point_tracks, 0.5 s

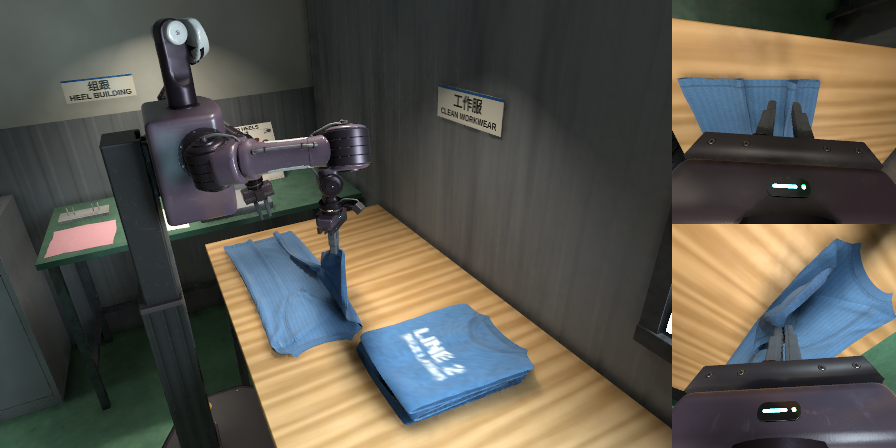R -4 73 1374, 7 90 44, -39 43 -82, 3. L -267 -36 1774, 22 84 49, 89 -38 24, 22. Base. Camera 842, -6 -90 -44
0: (330.7, 210.5, 1.321)
1: (335.0, 246.0, 1.383)
2: (332.0, 249.7, 1.364)
10: (254.4, 185.5, 1.715)
11: (269.3, 211.5, 1.779)
12: (259.0, 215.6, 1.769)
base: (0.000, 0.000, 0.000)

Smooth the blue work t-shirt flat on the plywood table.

0: (343.4, 206.5, 1.336)
1: (347.0, 242.0, 1.397)
2: (344.5, 245.2, 1.380)
10: (254.4, 185.5, 1.715)
11: (269.3, 211.5, 1.779)
12: (259.0, 215.6, 1.768)
